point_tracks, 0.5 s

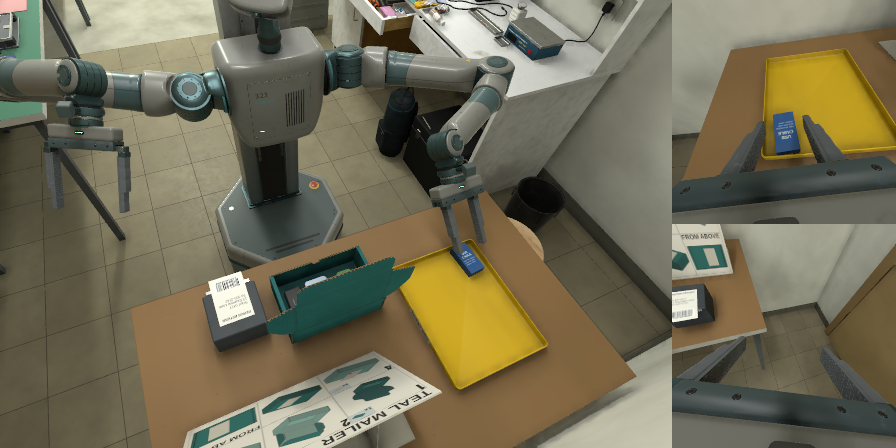R -529 -42 837, -7 97 21, -100 -6 -5, 128. L 346 50 999, 29 94 15, -90 32 -30, 64. Base. Camera 897, 7 -57 -82
0: (86.5, 147.2, 0.811)
1: (125.4, 205.8, 0.840)
2: (55.0, 201.6, 0.833)
10: (457.6, 197.9, 0.981)
11: (455.9, 247.9, 0.986)
12: (481.7, 236.9, 1.012)
base: (0.000, 0.000, 0.000)

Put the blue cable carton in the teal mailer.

0: (86.6, 147.3, 0.811)
1: (125.4, 205.9, 0.840)
2: (54.9, 201.6, 0.833)
10: (456.7, 205.1, 0.992)
11: (457.1, 253.9, 1.000)
12: (480.0, 243.0, 1.024)
